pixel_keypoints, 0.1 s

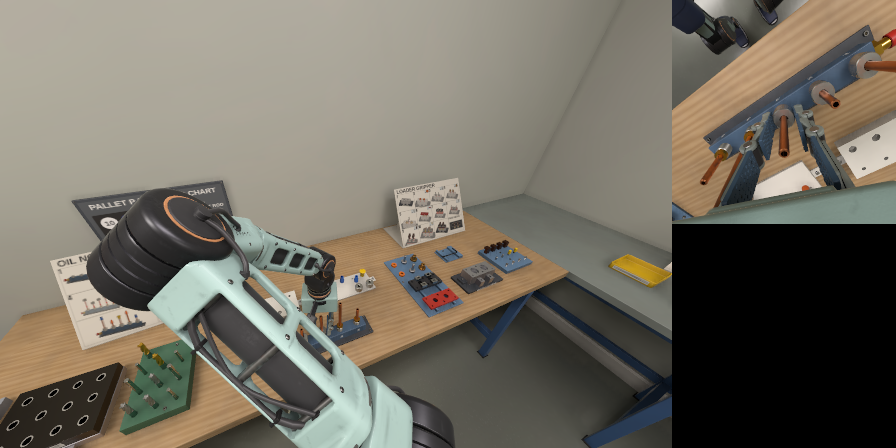R -45 328 703, 0 83 56, -100 2 -4, 31. Base. Camera 740, 0 -83 -55

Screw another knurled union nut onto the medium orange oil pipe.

R483618499495654499476656498 B500500500
